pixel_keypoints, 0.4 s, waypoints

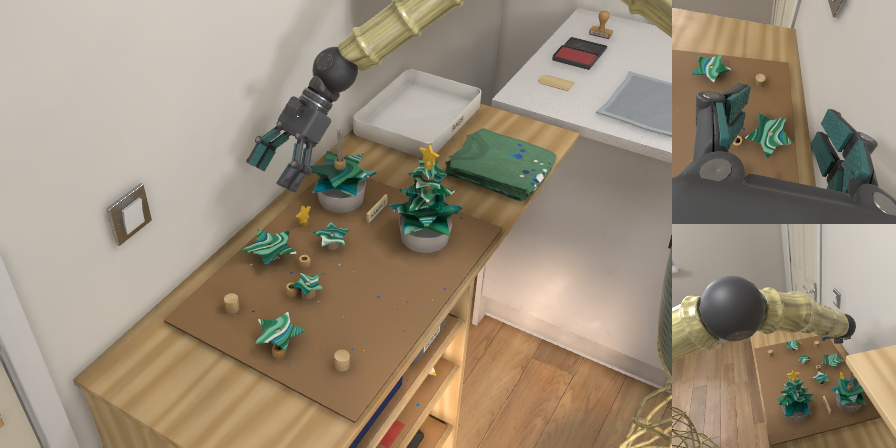R -122 -100 1563, -52 85 9, -66 -47 58, 84. Camera 1151, -3 -76 -65

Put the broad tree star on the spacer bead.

R451454550441548548407515542
